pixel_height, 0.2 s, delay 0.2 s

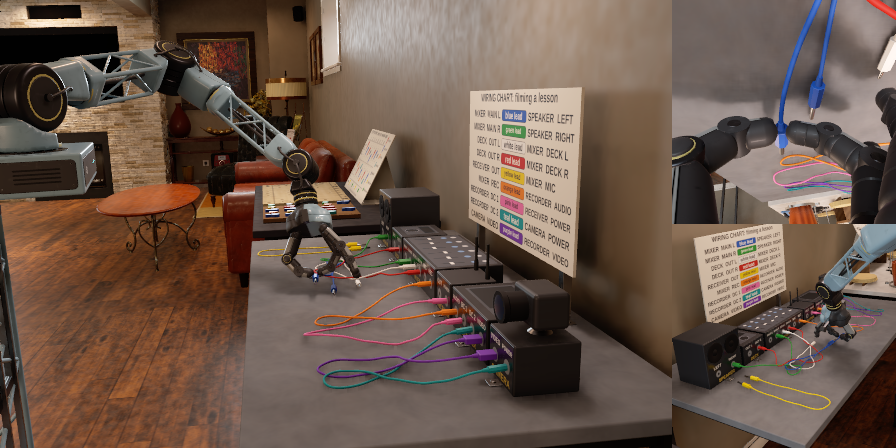R -60 424 1456, 12 89 -43, 99 -15 -3, 7, tips 0 -18 159, 30 94 177, 0 12 161, -30 95 176. Camera 469, -1 20 98, 100 3 0

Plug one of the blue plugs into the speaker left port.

R313264061499458504493t500518487i500500500m500474482r500501500
